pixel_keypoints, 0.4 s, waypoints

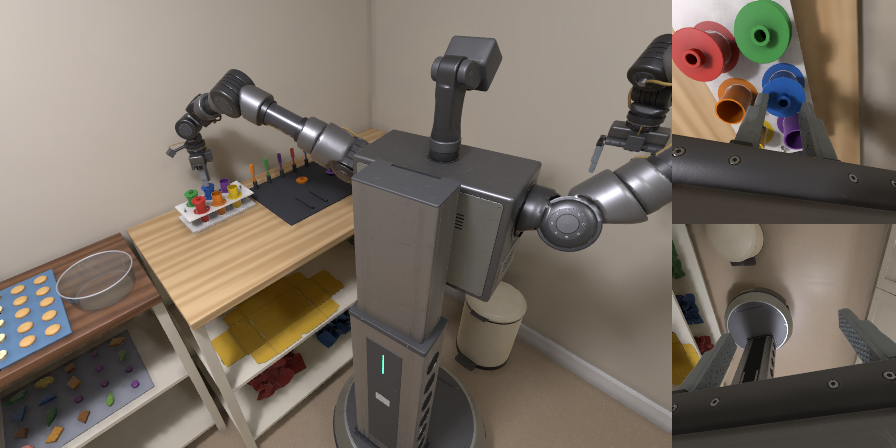R 716 -128 911, 7 81 59, 77 33 -54, 110. L -477 -160 1335, 7 81 59, -20 -57 80, 34. Base. Camera 754, -7 -81 -59

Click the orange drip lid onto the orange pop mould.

R802355500752413500813434500 L378365498387406498386416498 B500500500
